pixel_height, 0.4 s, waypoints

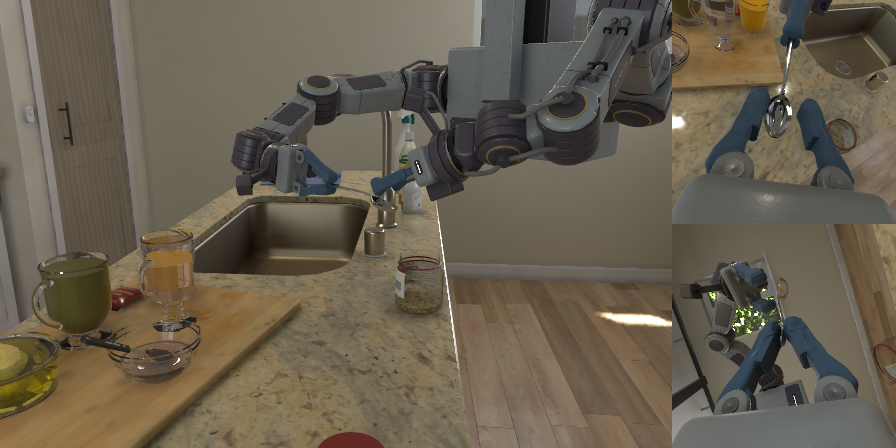R -16 163 853, 73 18 -66, -14 98 12, 1. L 73 149 774, -68 43 60, 66 0 75, 26. Base. Camera 409, 0 26 97, 100 1 0

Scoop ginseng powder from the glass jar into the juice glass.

R326181246500500500499 L390182260500500500500 B521437599
